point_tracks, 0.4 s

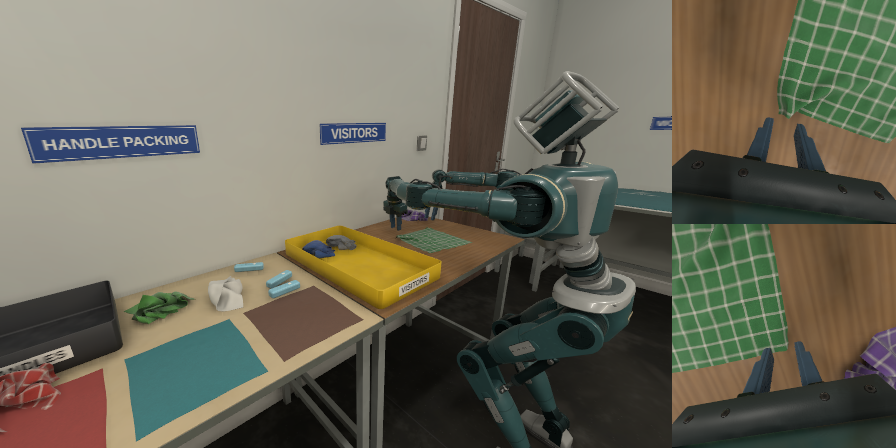R 477 -36 1538, -13 96 27, -54 -29 79, 30. L 280 11 1411, 12 90 41, 55 29 -79, 30. Base. Camera 1287, -2 -95 -30
0: (434.0, 192.8, 1.506)
1: (432.8, 217.3, 1.518)
2: (425.0, 214.6, 1.558)
10: (393.9, 201.5, 1.362)
11: (398.8, 227.0, 1.392)
12: (391.3, 223.9, 1.431)
base: (0.000, 0.000, 0.000)

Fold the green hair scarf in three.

0: (430.2, 199.7, 1.521)
1: (430.4, 224.0, 1.528)
2: (423.6, 222.0, 1.566)
10: (394.3, 207.3, 1.403)
11: (400.0, 232.3, 1.424)
12: (393.4, 230.0, 1.462)
